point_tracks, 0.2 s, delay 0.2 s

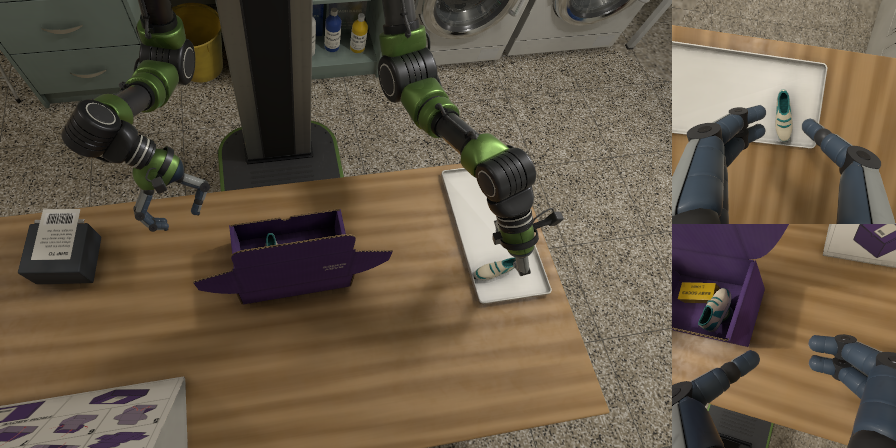R -308 -5 950, 21 83 52, -88 39 -26, 48, tips 0 -33 129, 12 32 130, -12 32 131. L 364 56 982, 28 34 90, 20 89 -40, 40, tips 0 29 145, 12 -28 147, -12 -28 147. Base. Camera 1010, 6 -42 -91
0: (155.8, 166.7, 0.888)
1: (196.8, 213.7, 0.959)
2: (163.8, 227.0, 0.941)
3: (0.000, -0.033, 0.129)
4: (0.012, 0.032, 0.130)
5: (-0.012, 0.032, 0.131)
10: (515.4, 231.2, 0.874)
11: (517.2, 263.6, 0.970)
12: (507.1, 237.1, 0.994)
13: (0.000, 0.029, 0.145)
14: (0.012, -0.028, 0.147)
15: (-0.012, -0.028, 0.147)
base: (0.000, 0.000, 0.000)

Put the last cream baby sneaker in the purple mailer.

0: (155.8, 166.7, 0.888)
1: (196.8, 213.6, 0.959)
2: (163.7, 226.9, 0.941)
3: (0.000, -0.032, 0.129)
5: (-0.012, 0.032, 0.130)
10: (507.3, 242.7, 0.903)
11: (512.6, 277.7, 0.995)
12: (496.8, 240.6, 1.028)
13: (0.000, 0.042, 0.145)
14: (0.012, -0.041, 0.147)
15: (-0.012, -0.041, 0.147)
